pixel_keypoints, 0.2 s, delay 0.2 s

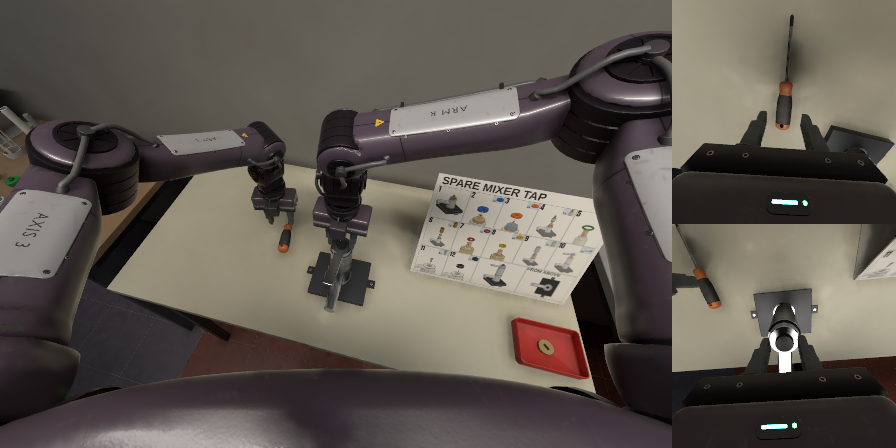R 13 39 610, 0 57 82, 97 20 -14, 39. L -162 -11 783, 0 57 82, 100 6 -4, 48. Base. Head 0 55. Camera 735, 0 -57 -82

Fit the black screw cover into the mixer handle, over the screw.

R515456422498506436525515435 L437453500 B500500500
